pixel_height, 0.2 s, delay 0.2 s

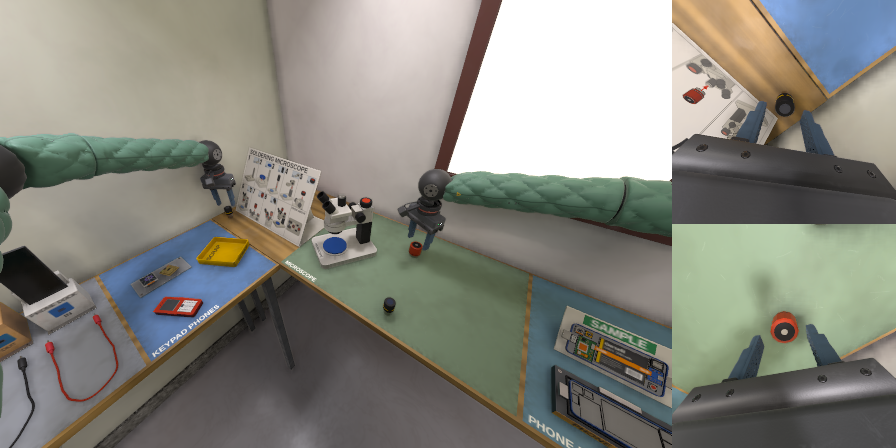R 280 505 570, 0 100 0, -46 0 89, 60. L -461 497 798, 0 100 0, -100 0 4, 49. Base. Head 0 37. Camera 576, 0 61 79, 100 0 0

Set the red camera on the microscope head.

R416243053 L225201079 B500500500 E501500
